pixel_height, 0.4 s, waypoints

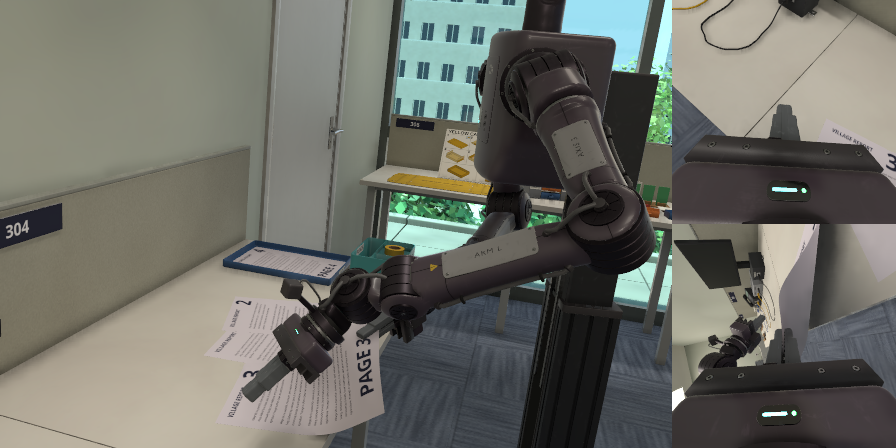R 94 477 1072, -73 34 -59, 27 94 21, 2. L -81 482 855, -69 69 -23, -32 0 95, 0. Base. Camera 602, 2 25 97, 100 -9 0

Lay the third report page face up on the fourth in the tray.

R330261244501504499498 L252389119500500500501 B500500500
